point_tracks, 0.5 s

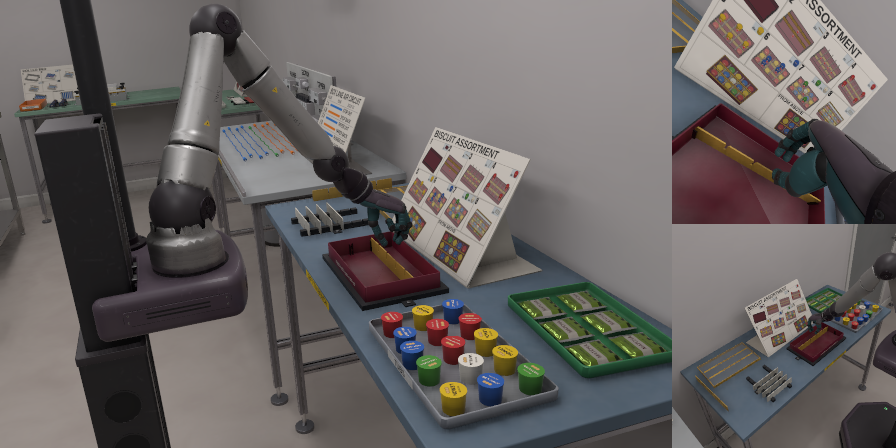R 124 35 1438, 15 93 34, 95 -23 20, 17, tips 15 31 124, 24 62 126, 7 63 125, -10 40 66, -22 39 60. Base. Camera 1460, -7 -94 -34
0: (383.0, 188.4, 1.398)
1: (382.0, 240.0, 1.435)
2: (397.0, 236.3, 1.442)
3: (0.015, 0.031, 0.124)
4: (0.024, 0.062, 0.126)
5: (0.007, 0.063, 0.125)
6: (-0.010, 0.040, 0.066)
7: (-0.022, 0.039, 0.060)
base: (0.000, 0.000, 0.000)

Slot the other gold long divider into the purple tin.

0: (383.2, 188.5, 1.396)
1: (382.1, 240.1, 1.434)
2: (397.2, 236.3, 1.441)
7: (-0.021, 0.039, 0.060)
base: (0.014, 0.066, -0.002)
